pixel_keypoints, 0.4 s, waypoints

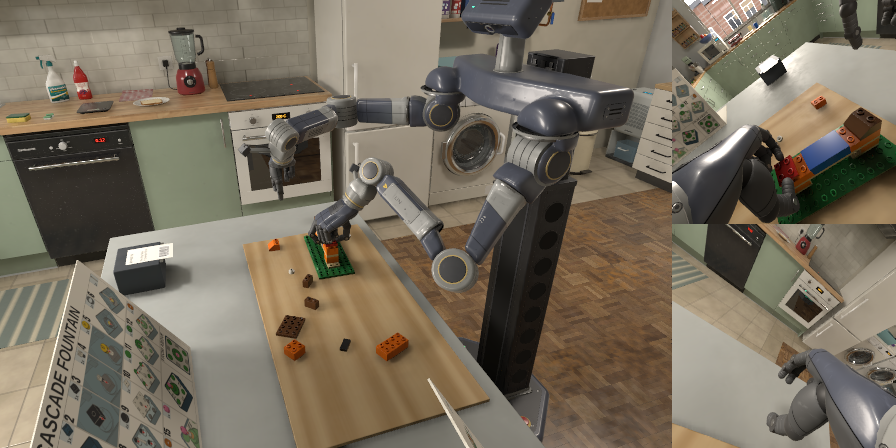R -171 -99 1394, 4 88 48, -21 -46 86, 50, tips 15 14 124, 24 79 126, 7 79 125, -10 40 66, -21 39 59. L -16 52 1225, 0 83 56, 98 -12 18, 16, tips 17 -25 108, 17 -66 109, 6 -45 63, -10 -43 56, -22 -42 51. Base. Camera 699, -3 -88 -47

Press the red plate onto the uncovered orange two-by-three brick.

Rt500499500i500500500m500500500r500500500l500500499 L493474501497531501489532503t500488495i502513494m500500500r500500500l500500501 B500500500
